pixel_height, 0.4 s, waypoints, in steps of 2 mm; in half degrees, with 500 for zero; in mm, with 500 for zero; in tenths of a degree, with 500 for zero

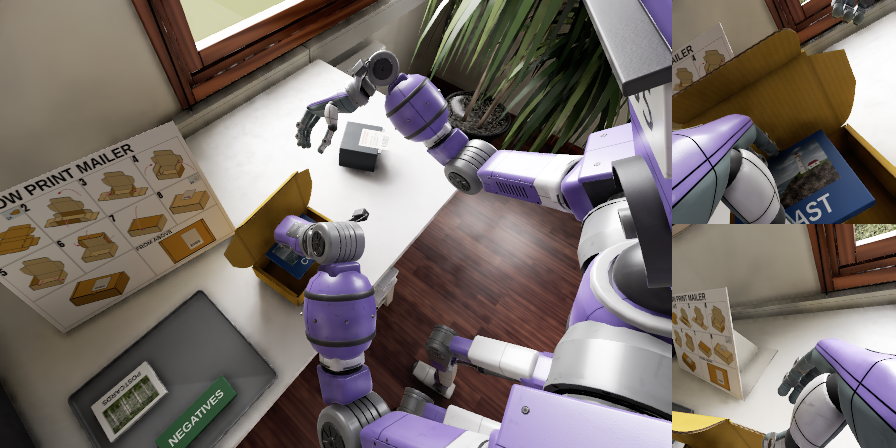R -43 528 540, -31 62 -72, -81 22 55, 42, tips 15 19 124, 21 75 125, 4 75 125, -13 75 121. L -64 633 333, 0 99 12, 83 6 -56, 63, tips 15 5 125, 15 -101 125, 6 -45 62, -10 -43 56. Base. Camera 1464, 2 85 52, 100 -3 0

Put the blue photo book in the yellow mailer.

R311144468500500500501t500500500i500500500 L301240416501500500485t501479502i501520503m500500500r500500500 B500500500
